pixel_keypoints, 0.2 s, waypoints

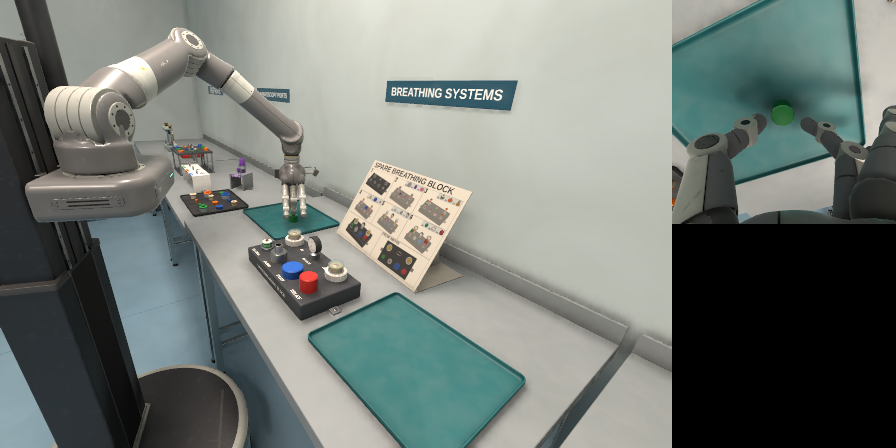R -169 -64 1227, -3 93 36, 19 36 -91, 46, tips 0 -36 176, 30 124 157, 0 33 178, -30 124 158. Base. Camera 487, 4 -92 -39

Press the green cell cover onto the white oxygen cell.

R456430501456471505457480496t500499500i500501500m500501500r500501499
